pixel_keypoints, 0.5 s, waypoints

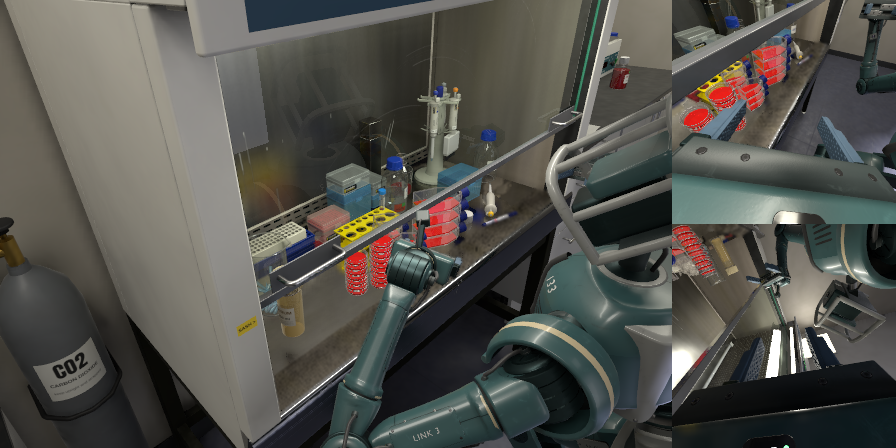R 564 -110 1077, -77 22 -59, 63 29 -72, 58. L 196 61 938, 37 -9 93, 89 34 -32, 100. Camera 1535, -5 -86 -51

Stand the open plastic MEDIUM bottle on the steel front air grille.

R733437538705424517739414526 L569613653612581616563560621
